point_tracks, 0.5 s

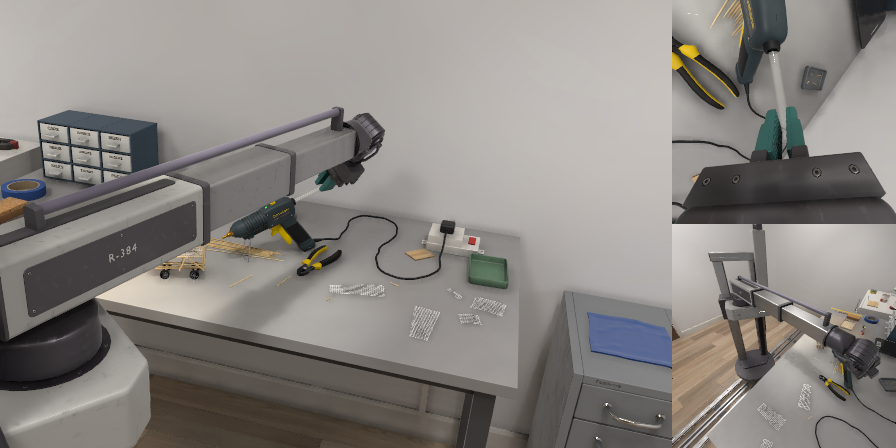R -25 -98 1538, -49 56 67, -51 -80 30, 10. Base. Camera 694, 7 -92 -39
0: (350.2, 149.6, 1.458)
1: (327.7, 186.8, 1.534)
2: (321.4, 177.0, 1.543)
base: (0.000, 0.000, 0.000)

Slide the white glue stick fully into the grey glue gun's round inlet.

0: (345.5, 150.1, 1.457)
1: (323.1, 186.8, 1.532)
2: (318.8, 180.3, 1.539)
